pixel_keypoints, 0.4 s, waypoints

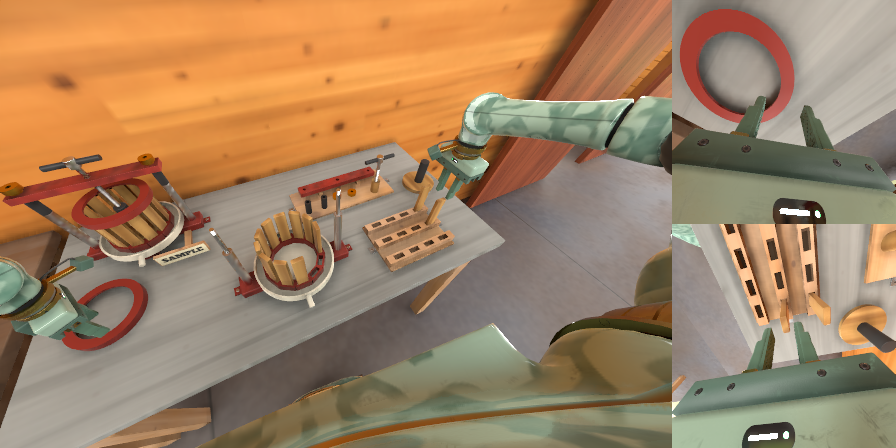R 308 -94 630, -1 63 78, -42 -71 57, 28. L -539 221 501, 0 63 77, 81 45 -37, 50. Base. Camera 1390, 0 -62 -78

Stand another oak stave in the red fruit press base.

R627395509614458509603442508 L205617500 B500500500
